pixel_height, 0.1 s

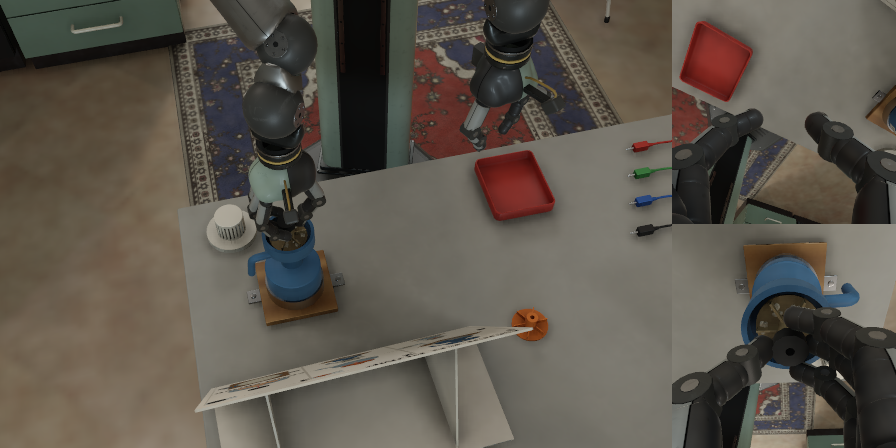R -102 941 697, 0 100 -1, -97 0 -26, 20, tips 0 -16 144, 23 9 144, 0 22 147, -23 10 144. L 198 857 785, 0 100 0, -79 0 -62, 30, tips 0 25 145, 23 -102 129, 0 -23 147, -23 -102 129. Base. Camera 1135, -3 81 59, 100 3 0

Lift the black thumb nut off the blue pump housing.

R287218195501454501485t500509497i500500500m500486496r500500500 L492132277500500500501t500500500i500500500m500500500r500500500 B500500500
